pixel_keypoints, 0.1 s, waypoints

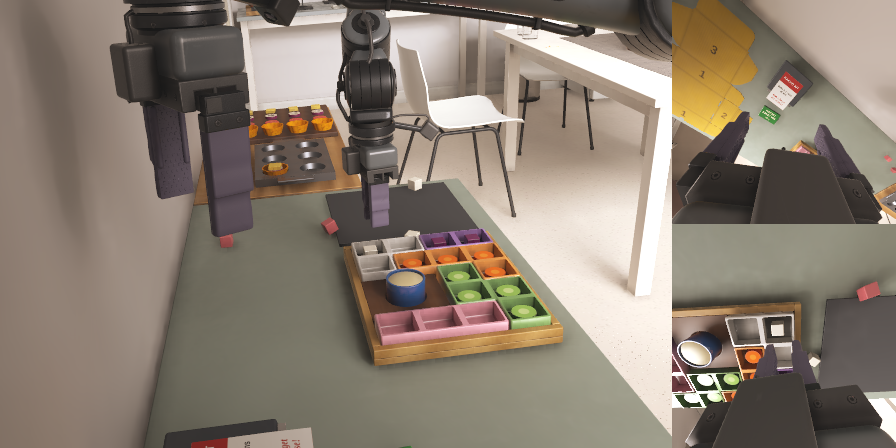R 64 -15 1060, 7 91 41, -25 -38 89, 24. L -101 -20 498, 4 93 36, -56 -28 78, 94. Base. Camera 517, -7 -91 -41

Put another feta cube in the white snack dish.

R552358523565470522545457521 L346210500 B501500500
